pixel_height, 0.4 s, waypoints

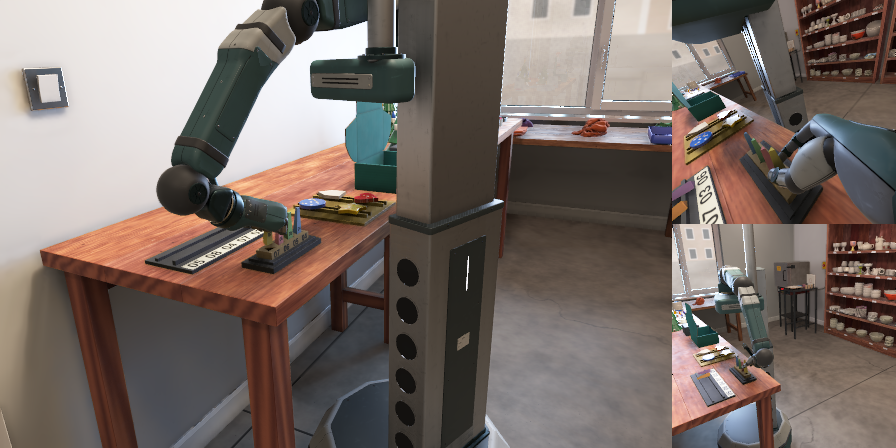R -138 308 906, -9 58 81, 99 12 2, 4, tips 15 33 124, 16 60 125, 6 44 71. Base. Camera 384, -1 32 95, 100 3 0

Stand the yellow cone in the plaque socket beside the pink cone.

R268228071500499496496t500502499i501499500m500500500 B500500500
